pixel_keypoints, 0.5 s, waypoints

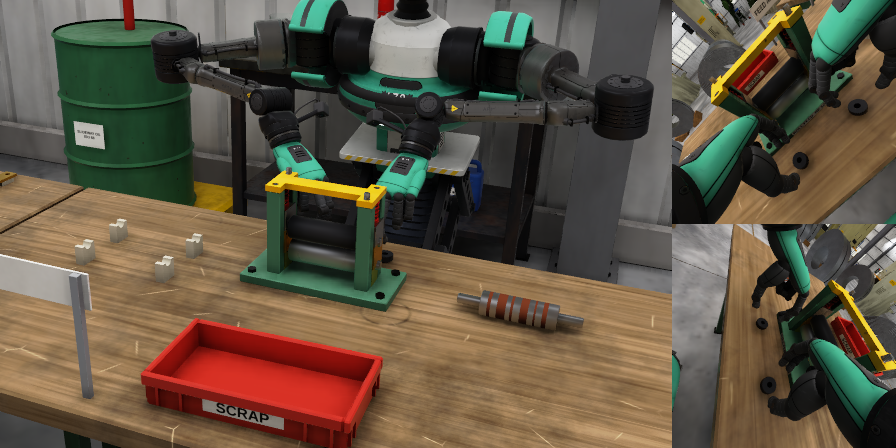R -49 -14 1461, -2 92 40, 60 33 -73, 49, tips 15 16 124, 23 80 126, 6 79 125, -10 41 66, -22 39 59. L 93 9 1415, -3 91 41, 53 -34 78, 48, tips 15 -15 124, 24 -77 126, 6 -79 125, -10 -40 66, -21 -39 59. Base. Camera 637, 3 -91 -40

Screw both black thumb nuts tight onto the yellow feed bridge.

R474411505464495501483510507t500503500i500494500m500496500r500500501l500500500 L554429505556513502542530508t500496500i500504500m500504500r501500500l500500500 B500500500
